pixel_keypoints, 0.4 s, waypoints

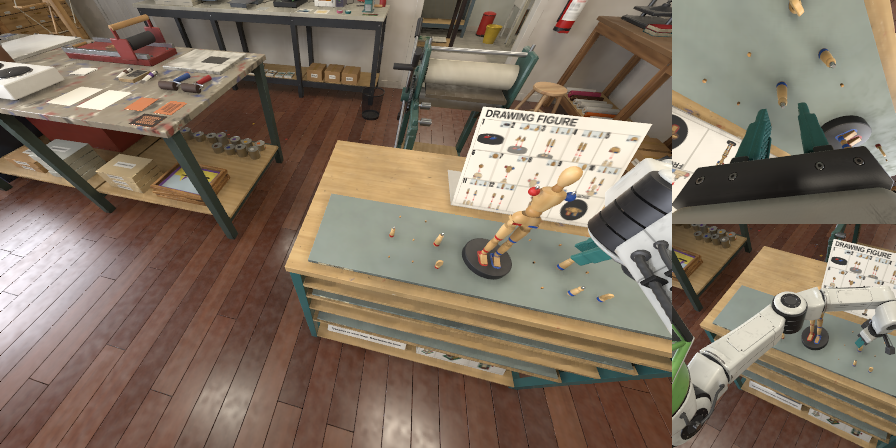R 608 72 568, -19 46 87, -69 57 -45, 37. Base. Camera 1422, 0 -62 -79

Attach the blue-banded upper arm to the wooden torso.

R781535598 B500500500
